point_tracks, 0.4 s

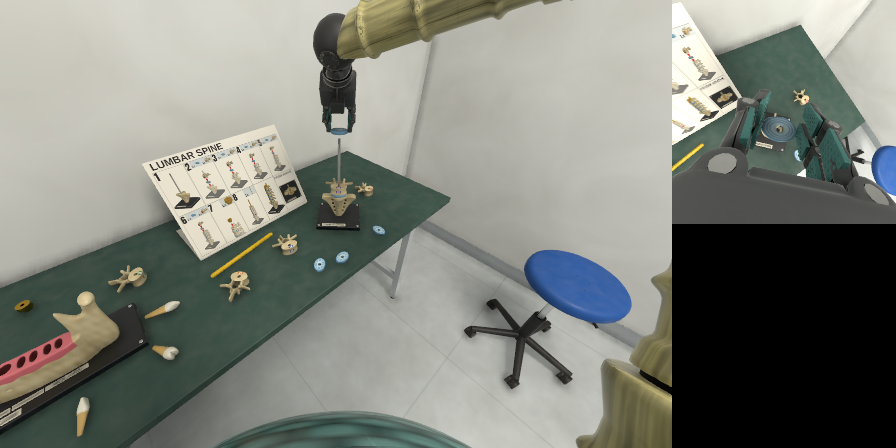R 9 -283 693, 4 23 97, 100 4 -5, 45. Base. Head -6 40. Camera 573, 0 -76 -65
0: (337.1, 87.0, 0.577)
1: (326.6, 119.6, 0.695)
2: (350.2, 120.0, 0.692)
base: (0.000, 0.000, 0.000)
head: (-0.100, 0.701)

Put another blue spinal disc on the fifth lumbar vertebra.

0: (337.0, 99.5, 0.592)
1: (328.4, 129.4, 0.710)
2: (348.1, 129.8, 0.708)
